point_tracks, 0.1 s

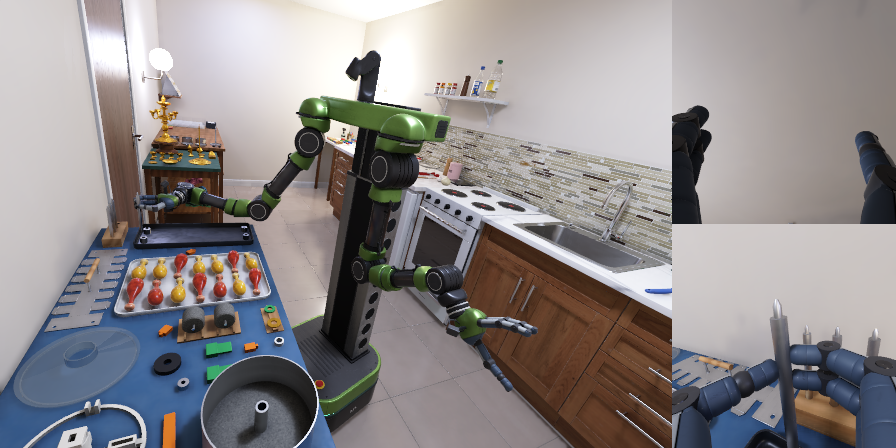R -760 -68 1147, -62 22 -75, -77 -35 53, 6, tips 0 -12 128, 12 11 130, -12 12 130. L 391 291 657, 48 34 -81, -11 94 33, 126, tips 0 75 145, 12 -74 147, -12 -74 147. Base. Camera 652, 15 -91 -39
0: (167.6, 200.0, 1.238)
1: (136.3, 206.1, 1.140)
2: (133.4, 203.9, 1.154)
3: (0.000, -0.012, 0.128)
4: (0.012, 0.011, 0.130)
5: (-0.012, 0.012, 0.130)
10: (468.5, 323.3, 0.754)
11: (504.9, 382.6, 0.681)
12: (525.4, 329.1, 0.633)
13: (0.000, 0.075, 0.145)
14: (0.012, -0.074, 0.147)
15: (-0.012, -0.074, 0.147)
base: (0.000, 0.000, 0.000)

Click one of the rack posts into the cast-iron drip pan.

0: (169.4, 204.4, 1.240)
1: (138.3, 210.7, 1.142)
2: (135.9, 209.1, 1.153)
3: (0.000, -0.001, 0.121)
4: (0.012, 0.003, 0.125)
5: (-0.012, 0.003, 0.125)
10: (468.5, 323.4, 0.754)
11: (505.0, 382.6, 0.681)
12: (525.4, 329.0, 0.633)
